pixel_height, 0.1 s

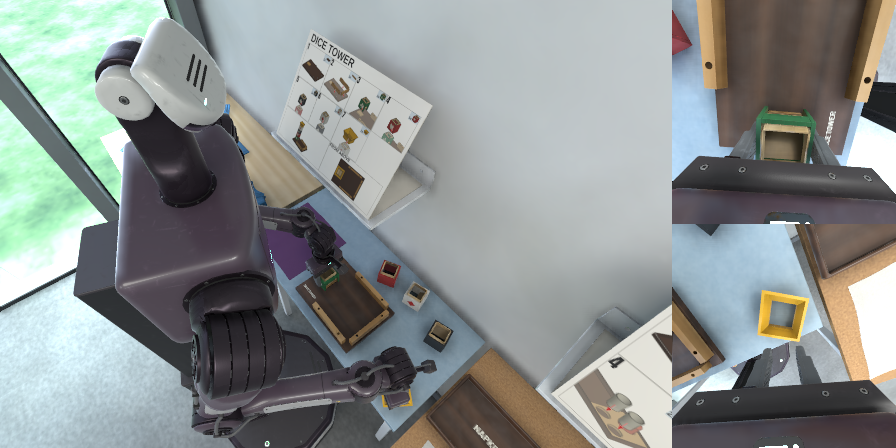R 119 976 197, 0 100 0, 30 0 -95, 32. L -39 1045 557, 4 100 -5, -79 0 -62, 59. Base. Camera 1089, -1 80 59, 100 1 0

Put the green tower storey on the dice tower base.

R385388113 L326276042500500500486 B500500500
